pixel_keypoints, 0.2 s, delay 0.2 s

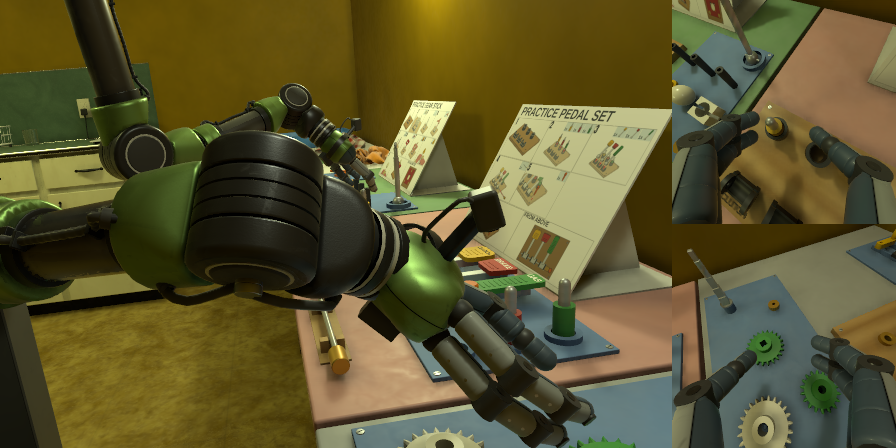R 148 111 362, 80 60 -1, -21 26 -94, 59, tips 0 -39 145, 12 37 146, -12 37 146. L 59 -97 1184, 50 58 64, 58 32 -75, 55, tips 0 37 145, 12 -35 146, -12 -36 147. Base. Camera 325, -8 -96 -25

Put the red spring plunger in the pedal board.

R573581499700694494719783506t500500499i500501500m500501500 L504385413546454394529438412t500502500i500496500m500498500 B500500500
